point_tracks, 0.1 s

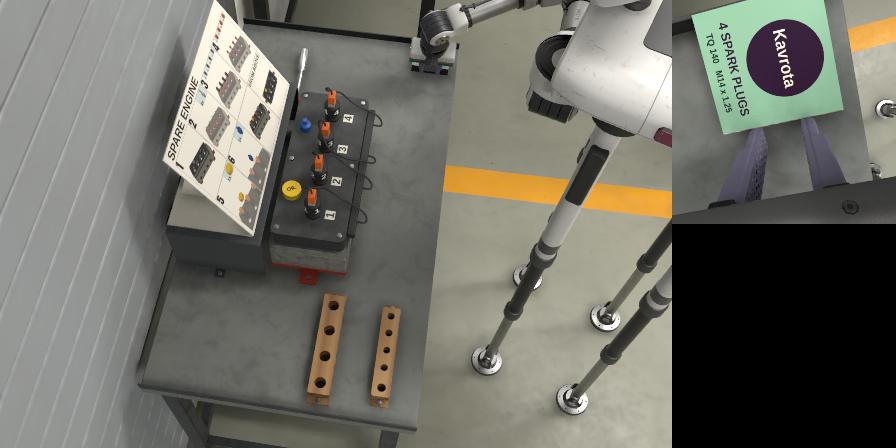R 247 -410 2109, 4 24 97, 99 14 -7, 30. Base. Camera 1681, 0 -48 -87
0: (432.4, 46.8, 1.993)
1: (419.3, 66.4, 2.111)
2: (438.3, 68.7, 2.107)
base: (0.000, 0.000, 0.000)

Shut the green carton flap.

0: (432.4, 47.6, 1.995)
1: (419.3, 67.2, 2.113)
2: (438.2, 69.5, 2.110)
